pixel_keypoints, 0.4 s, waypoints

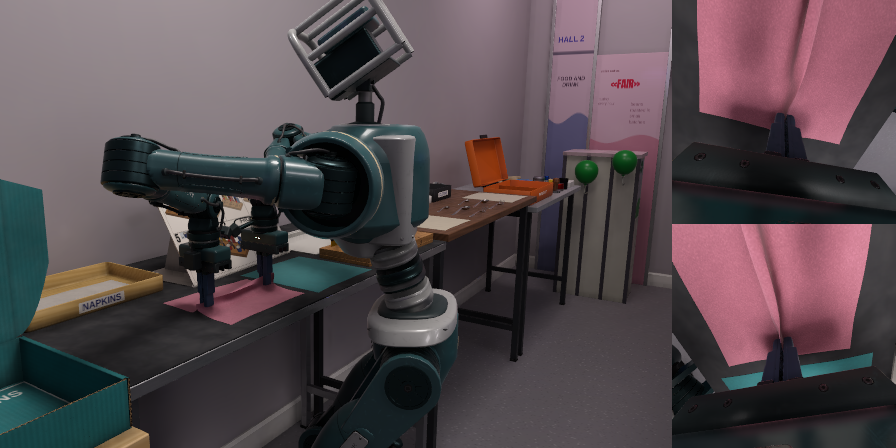R -171 133 1400, -1 98 19, -84 -11 54, 2. L -277 163 1243, 0 98 19, 83 11 -55, 2. Base. Camera 1263, 0 -98 -19

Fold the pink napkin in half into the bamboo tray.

R428488496431563497426561494 L367507495374591493365588496 B500500500
